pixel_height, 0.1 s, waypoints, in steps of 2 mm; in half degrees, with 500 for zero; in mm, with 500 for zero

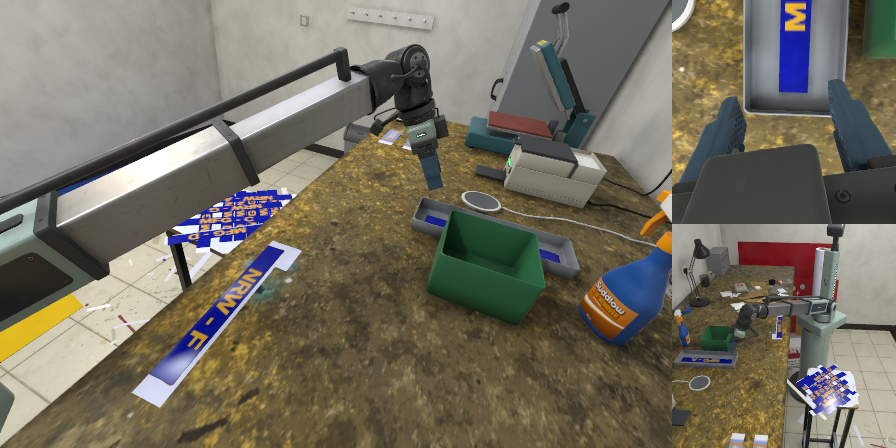R 235 271 585, 47 88 -10, -22 1 -97, 64. Camera 1385, 6 58 81, 100 -10 0

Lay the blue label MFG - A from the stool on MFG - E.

R415160567498480487506
